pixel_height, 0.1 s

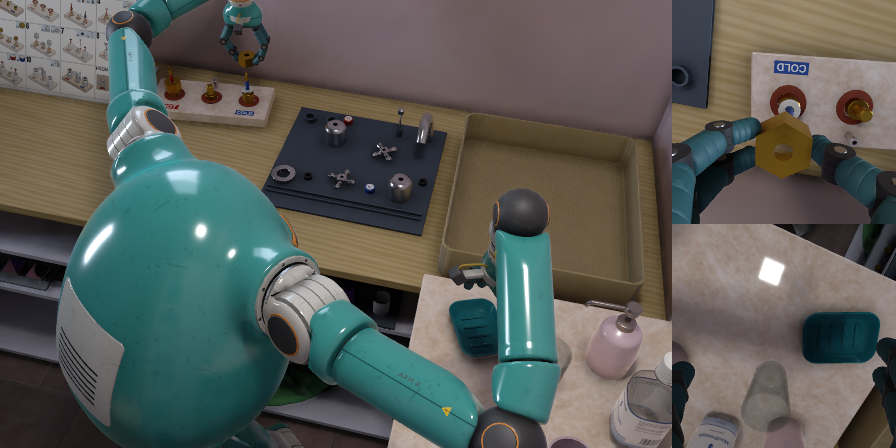R 255 933 677, -1 100 0, -19 0 98, 126, tips 0 -75 146, 12 74 147, -12 74 147. L -206 1015 1514, 0 100 0, -99 0 10, 32, tips 0 24 145, 12 -24 146, -12 -25 146. Base. Camera 1187, 1 73 68, 100 -1 0

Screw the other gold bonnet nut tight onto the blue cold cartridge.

R490316254t500500500i500500500m500500500 L244059157500472500486t500482493i500516495m500515496 B500500500
